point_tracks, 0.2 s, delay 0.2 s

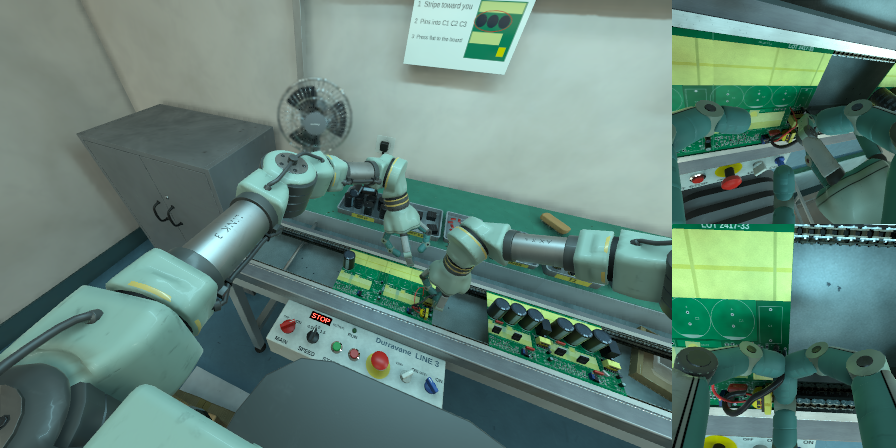R 263 193 672, -2 68 73, 65 57 -51, 0, tips 0 -7 132, 5 5 133, -6 5 132. L 201 88 687, 31 88 35, 90 -39 18, 55, tips 0 35 136, 31 -18 137, -31 -18 137. Base. Head 22 42. Camera 684, 3 -73 -68
0: (450.5, 271.5, 0.584)
1: (431.1, 293.1, 0.678)
2: (437.5, 298.5, 0.667)
3: (0.000, -0.007, 0.132)
4: (0.005, 0.005, 0.133)
5: (-0.006, 0.005, 0.132)
10: (399.4, 215.9, 0.645)
11: (420.7, 249.9, 0.694)
12: (397.3, 261.3, 0.680)
13: (0.000, 0.035, 0.136)
14: (0.031, -0.018, 0.137)
15: (-0.031, -0.018, 0.137)
base: (0.000, 0.000, 0.000)
head: (0.385, 0.734)

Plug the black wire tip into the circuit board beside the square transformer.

0: (450.5, 271.2, 0.587)
1: (426.4, 288.8, 0.688)
2: (442.5, 302.4, 0.662)
3: (0.000, 0.018, 0.109)
4: (-0.024, -0.014, 0.094)
5: (0.022, -0.013, 0.096)
10: (399.6, 216.0, 0.644)
11: (420.9, 249.9, 0.693)
12: (397.3, 261.3, 0.680)
head: (0.384, 0.734)
